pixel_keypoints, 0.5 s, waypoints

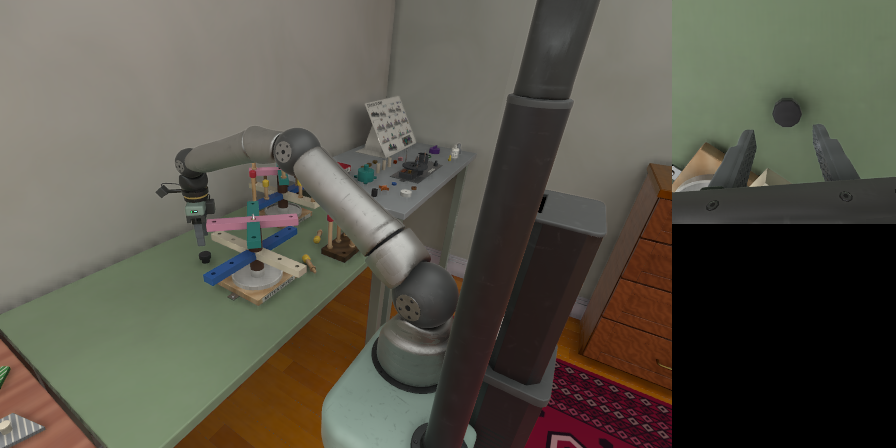R -391 37 1048, -3 89 45, -20 -45 87, 52. Base. Camera 618, 4 -89 -46

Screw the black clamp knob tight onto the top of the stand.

R364493531368555531370537529 B500500500
